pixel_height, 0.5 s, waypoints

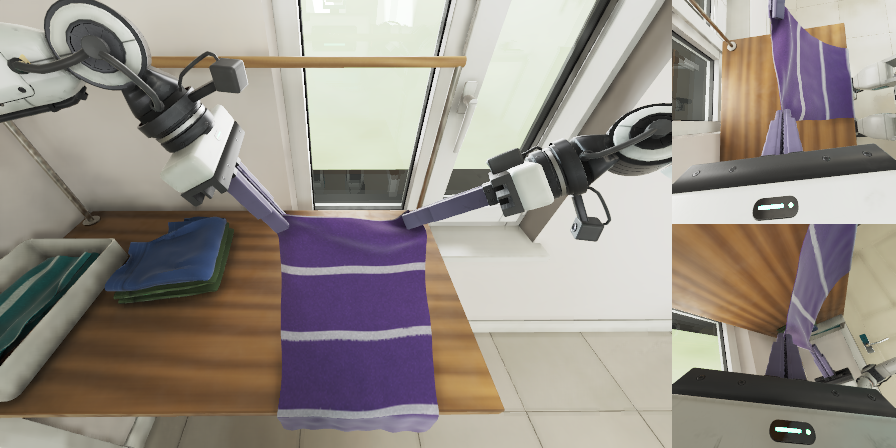R 124 268 309, -78 59 20, -49 -39 -78, 2. L -90 264 300, 43 89 12, 10 8 -99, 2. Base. Head 0 42. Camera 469, 0 67 74, 100 0 0

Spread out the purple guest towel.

R398218147491523498498 L288220151505497509501 B500500500 E499500
